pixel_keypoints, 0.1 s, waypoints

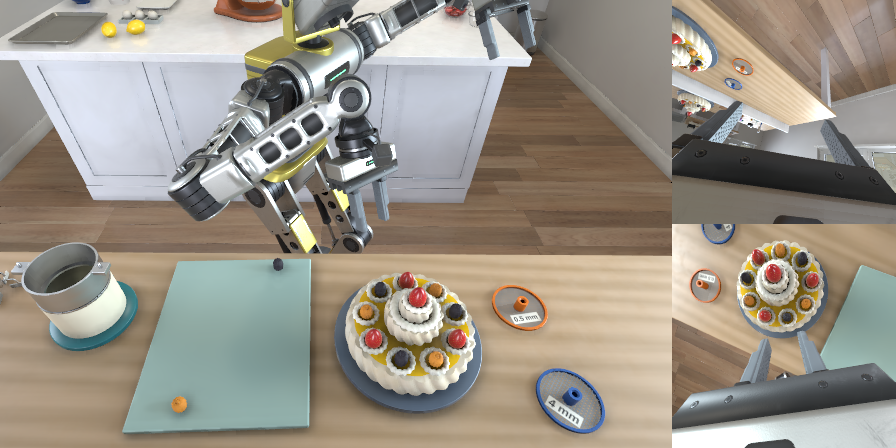R 63 -9 681, 21 88 43, -80 41 -43, 38. L 376 -378 836, 34 92 19, 83 -38 41, 110. Camera 692, 1 -72 -70

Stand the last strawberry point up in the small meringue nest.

done
